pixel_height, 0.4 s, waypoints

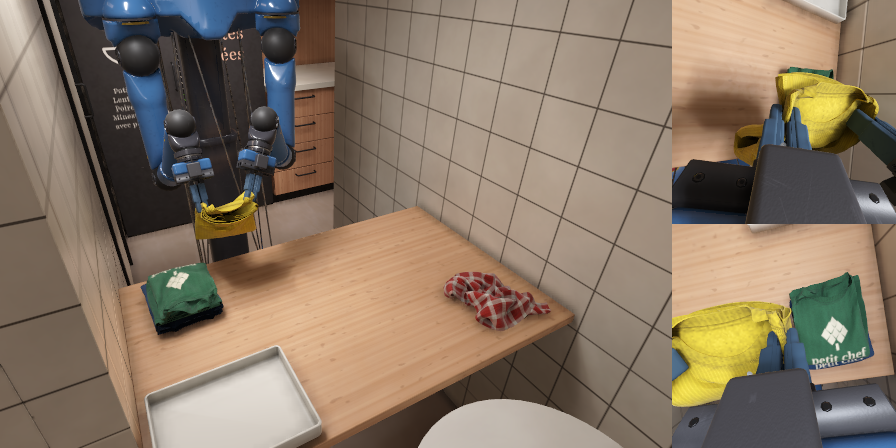R -347 543 973, 25 87 -44, -88 1 -47, 7. L -232 542 1034, -16 79 -60, -84 -42 -33, 7. Base. Camera 829, 1 52 86, 100 -1 0

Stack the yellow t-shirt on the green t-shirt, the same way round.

R202207285500500501493 L250196286500500500498 B491480500
